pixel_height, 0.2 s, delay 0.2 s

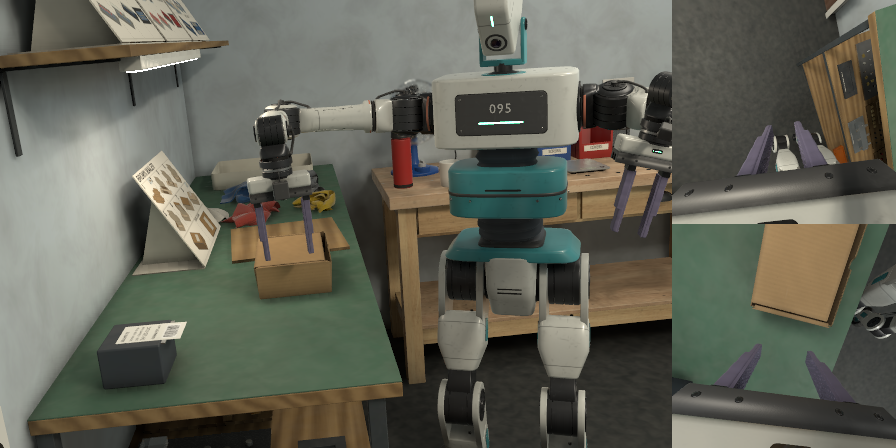R -139 439 1469, 4 100 1, 99 -4 17, 82. L 521 397 1299, -25 97 5, -95 -26 15, 40. Base. Camera 568, -2 26 97, 100 8 0

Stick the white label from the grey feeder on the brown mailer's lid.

R288249129500500500500 L628226171500500500500 B550500500
